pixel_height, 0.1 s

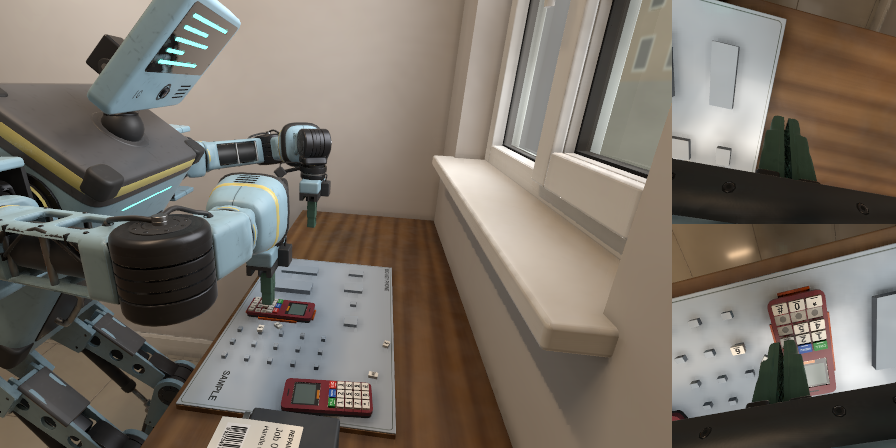R -117 402 668, 0 100 0, 12 0 99, 3. L -49 346 963, 0 100 0, 12 0 99, 3. Base. Camera 460, 2 34 94, 100 -4 0

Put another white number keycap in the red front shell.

R261305060500500500518 L311221114500500500504 B500500500
